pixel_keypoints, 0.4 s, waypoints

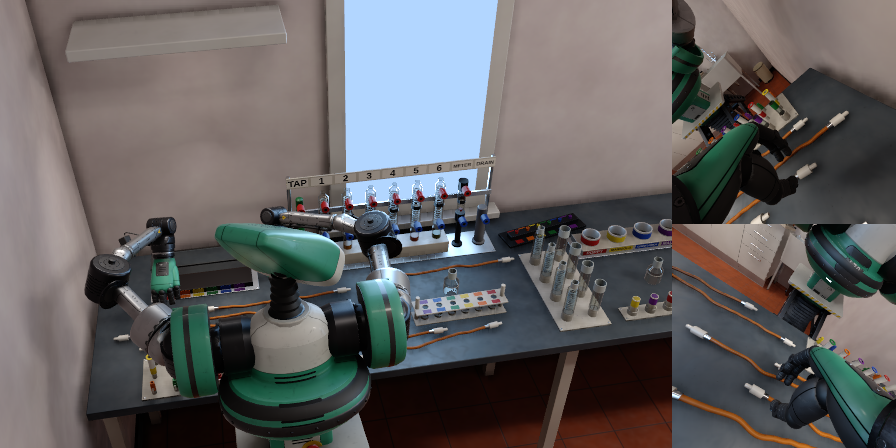R -122 189 2102, 11 78 62, 11 61 -79, 28, tips 15 25 124, 24 68 126, 6 69 125, -10 41 66, -21 39 59. L -479 225 2076, 1 80 60, -10 -60 79, 29, tips 15 -25 124, 24 -69 125, 6 -69 125, -10 -40 67, -21 -39 60. Base. Camera 1520, -2 -79 -62

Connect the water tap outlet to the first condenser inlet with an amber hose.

R460572518463609518465630515t500500500i500500500m500500500r500500500l500500500 L326594518334629519332651516t500500500i500500500m500500500r500500500l500500500 B500500500
